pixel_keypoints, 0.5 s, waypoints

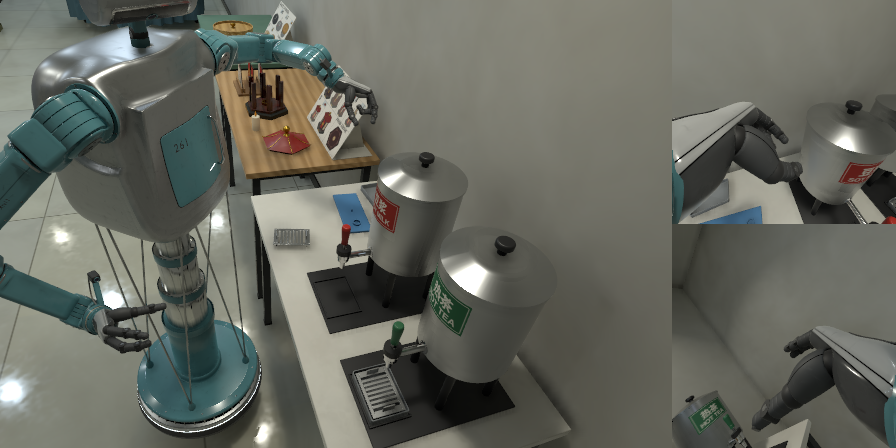R -377 201 901, 99 -11 4, 8 35 -93, 96, tips 15 -12 123, 21 106 124, 4 106 125. L 81 -299 1265, 18 98 -5, -95 16 -25, 21, tips 15 -21 124, 15 -73 126, 6 -43 74. Base. Camera 1036, 8 -77 -63

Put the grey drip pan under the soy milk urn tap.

R258655500 L519228554519287569530285566t500500500i499500500m500500500
